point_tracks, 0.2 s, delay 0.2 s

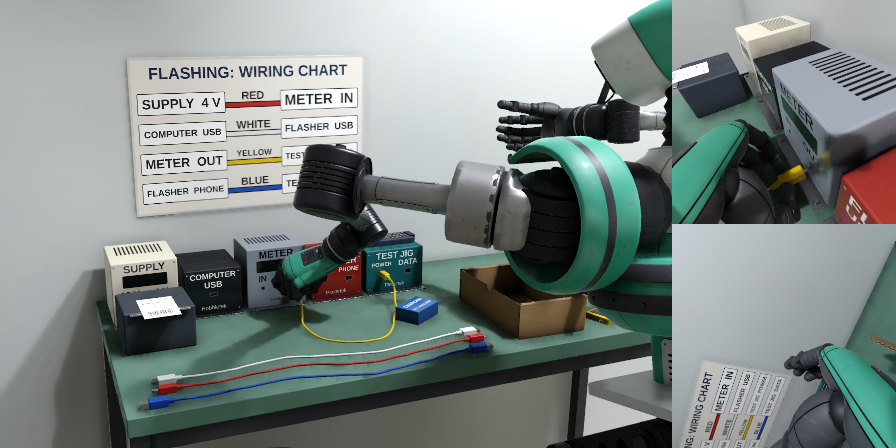R 305 -198 1392, -95 -17 24, 22 16 96, 96, tips 15 -12 123, 21 106 124, 4 106 125, -13 107 122, -28 104 102. L -78 138 1483, -15 75 65, 96 -3 26, 1, tips 18 -34 107, 19 -56 108, 7 -45 63, -10 -43 55, -22 -42 51. Base. Camera 527, 0 -97 -25
0: (571.5, 123.1, 1.363)
1: (503.2, 103.9, 1.336)
2: (503.5, 122.8, 1.448)
3: (0.015, -0.012, 0.123)
4: (0.021, 0.106, 0.124)
5: (0.004, 0.106, 0.125)
6: (-0.013, 0.107, 0.122)
7: (-0.028, 0.104, 0.102)
10: (302.3, 249.3, 1.406)
11: (299.9, 294.0, 1.486)
12: (289.1, 294.6, 1.481)
13: (0.018, -0.034, 0.107)
14: (0.019, -0.056, 0.108)
15: (0.007, -0.045, 0.063)
16: (-0.010, -0.043, 0.055)
17: (-0.022, -0.042, 0.051)
base: (0.000, 0.000, 0.000)

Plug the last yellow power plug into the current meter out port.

0: (571.5, 123.1, 1.362)
1: (503.2, 103.9, 1.336)
2: (503.5, 122.7, 1.447)
10: (302.9, 249.4, 1.402)
11: (300.1, 294.3, 1.482)
12: (290.0, 294.9, 1.477)
13: (0.020, -0.048, 0.099)
14: (0.021, -0.043, 0.099)
15: (0.007, -0.046, 0.061)
16: (-0.011, -0.044, 0.054)
17: (-0.022, -0.042, 0.050)
